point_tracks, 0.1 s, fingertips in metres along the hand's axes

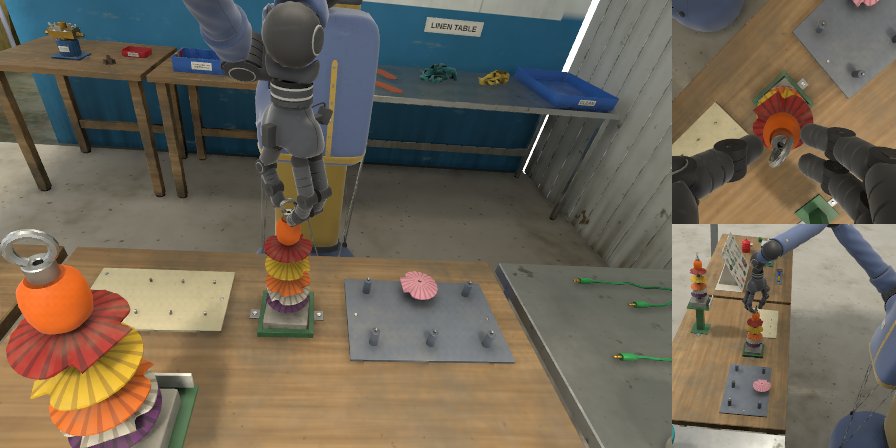R -78 -32 640, -9 79 60, 72 47 -51, 32, tips 0 -30 176, 15 24 177, -15 25 178. Base. Camera 655, 9 -80 -60
0: (290.1, 138.7, 0.568)
1: (279.2, 197.5, 0.653)
2: (299.3, 211.0, 0.626)
3 thumb: (0.000, -0.030, 0.176)
4 index: (0.015, 0.024, 0.177)
5 middle: (-0.015, 0.025, 0.178)
base: (0.000, 0.000, 0.000)

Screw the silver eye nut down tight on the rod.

0: (290.3, 138.1, 0.568)
1: (272.9, 199.1, 0.647)
2: (306.1, 208.1, 0.634)
3 thumb: (0.000, -0.033, 0.177)
4 index: (0.015, 0.030, 0.178)
5 middle: (-0.015, 0.030, 0.178)
